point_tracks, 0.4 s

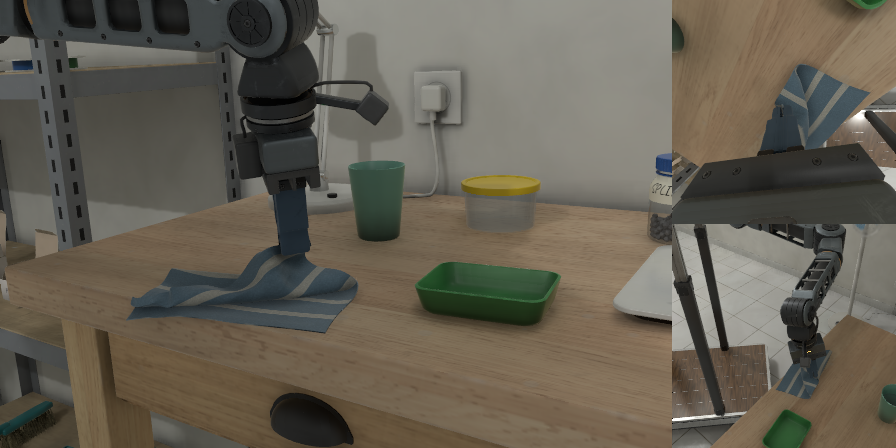R -43 15 718, 7 89 46, 23 43 -87, 2. Camera 1042, -5 -97 -24
0: (280.4, 125.2, 0.663)
1: (290.6, 233.0, 0.727)
2: (294.6, 242.8, 0.708)

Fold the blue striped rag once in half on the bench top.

0: (266.0, 143.1, 0.576)
1: (297.0, 243.9, 0.660)
2: (293.9, 258.9, 0.644)
